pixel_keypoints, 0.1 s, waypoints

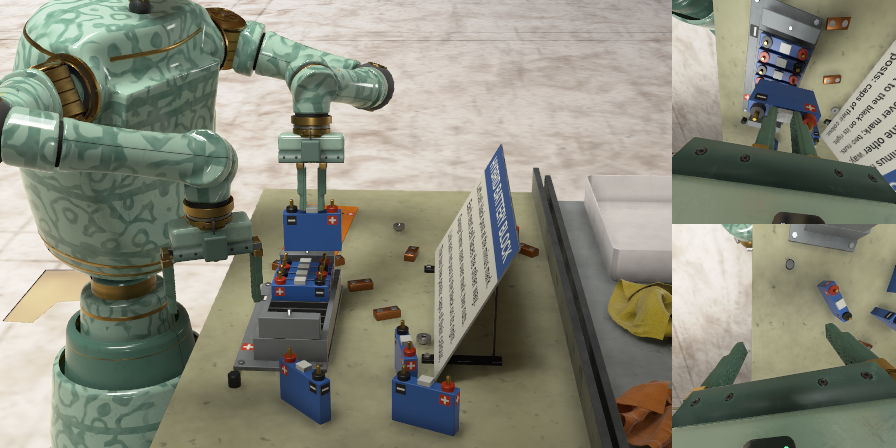R -174 106 1512, 1 92 39, 96 -12 25, 110. L -41 -36 1818, 0 98 19, 100 0 -2, 20. Base. Camera 875, -2 -93 -38

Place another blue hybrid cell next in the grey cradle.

R374494500334618500423600500 L463383482468488482456488482 B500500500
